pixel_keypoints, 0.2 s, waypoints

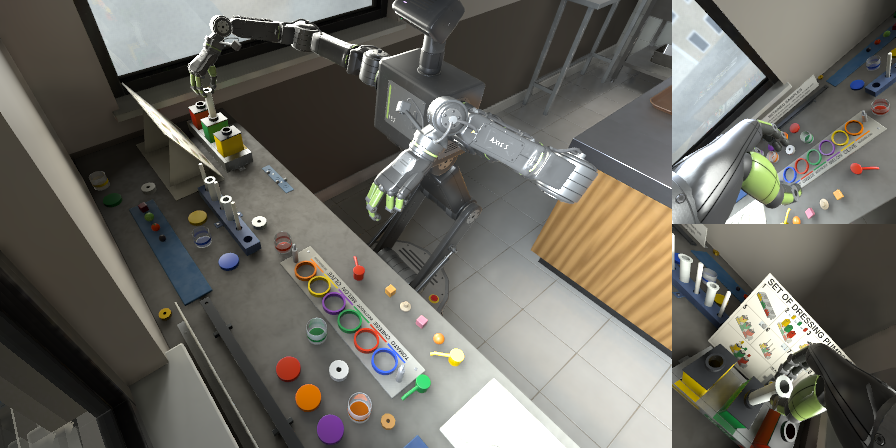R -457 -468 1438, -7 69 72, -67 50 -54, 18, tips 16 28 124, 24 62 125, 6 61 126, -10 43 56, -22 42 51. L 115 -38 878, 1 68 73, 83 -41 37, 58, tips 15 -11 124, 24 -83 125, 7 -83 125, -10 -40 66, -22 -39 60. Base. Camera 962, 1 -68 -73

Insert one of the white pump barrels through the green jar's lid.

R366259508375306505370309511t500508498i499496499m500495498r500499500l500500500 L557407500567461501537484499t500499500i500500500m500501500r500500500l500500500 B500500500
